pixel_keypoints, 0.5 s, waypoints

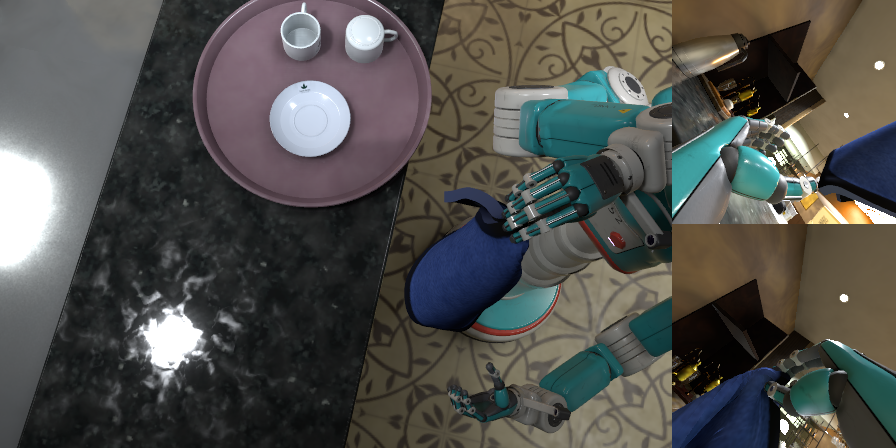R 156 6 522, -80 48 37, -41 1 -91, 5, tips 10 24 81, 13 39 83, 2 40 84, -8 31 81, -18 33 72. L 189 211 828, -42 -79 -45, 76 -58 29, 42, tips 10 -5 83, 14 -56 83, 3 -57 83, -8 -57 80, -18 -58 72. Camera 1995, 0 -21 -98

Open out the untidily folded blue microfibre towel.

R821399501683508497679509506t501510496i500490496m501494497r500500500l500500500 L635762538639676509610718510t500495500i500502500m500501500r500499500l500499500
